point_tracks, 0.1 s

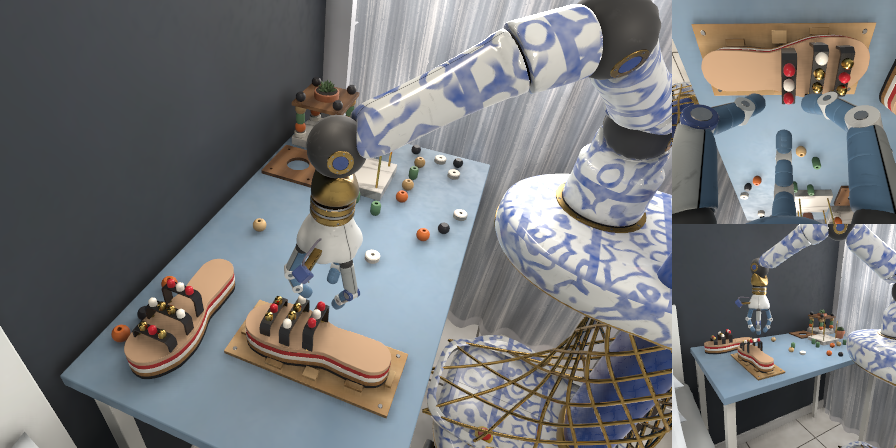R -16 98 738, -7 76 65, -61 -55 57, 40, tips 0 -29 147, 24 14 147, -24 14 147. Base. Camera 1490, 6 -76 -65
0: (329.6, 228.4, 0.661)
1: (336.7, 299.9, 0.721)
2: (313.2, 275.4, 0.756)
3: (0.000, -0.029, 0.147)
4: (0.024, 0.014, 0.147)
5: (-0.024, 0.014, 0.147)
base: (0.000, 0.000, 0.000)

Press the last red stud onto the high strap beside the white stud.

0: (346.2, 218.0, 0.624)
1: (355.8, 297.5, 0.680)
2: (323.8, 265.5, 0.724)
3: (0.000, -0.036, 0.147)
4: (0.031, 0.018, 0.147)
5: (-0.030, 0.017, 0.147)
